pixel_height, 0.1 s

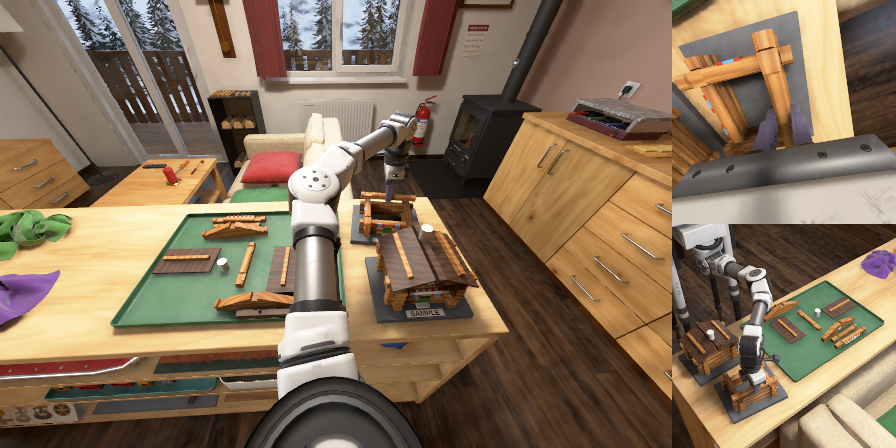R 176 432 624, -1 100 0, 10 0 99, 19. Base. Camera 529, 0 67 74, 100 0 0

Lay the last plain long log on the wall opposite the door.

R387197088500500499492 B500500500
